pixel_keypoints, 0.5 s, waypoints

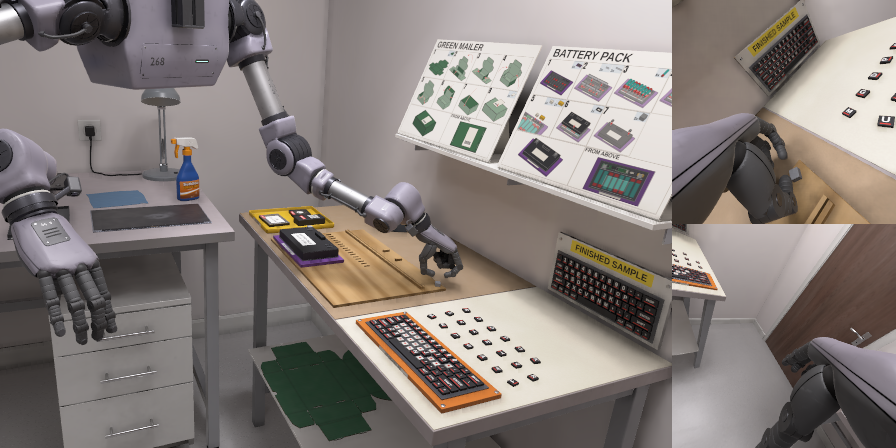R -350 121 764, -6 95 32, 82 23 -53, 96, tips 15 -12 123, 26 105 124, 5 106 125, -16 106 122, -40 102 103. L 260 134 1424, -3 95 32, -100 -1 -7, 10, tips 15 -29 108, 22 -64 109, 5 -43 74, -11 -40 66, -27 -38 60. Base. Camera 593, 6 -95 -32

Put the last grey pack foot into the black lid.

R235507499t500500500 L604521503592587503607587503t500500500i500500500m500500500r500499499l500500500 B500500500
